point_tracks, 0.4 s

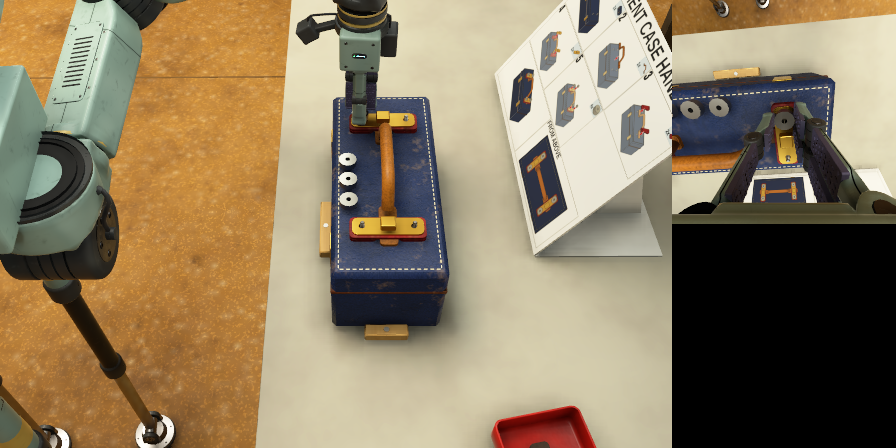R 35 -171 989, 1 62 78, 9 -78 62, 22. Base. Camera 1639, -1 -62 -78
0: (360.6, 35.2, 0.895)
1: (358.0, 114.7, 0.976)
2: (360.0, 95.0, 1.002)
base: (0.000, 0.000, 0.000)

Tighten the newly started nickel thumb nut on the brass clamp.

0: (360.3, 35.3, 0.895)
1: (356.2, 118.2, 0.971)
2: (361.8, 91.8, 1.006)
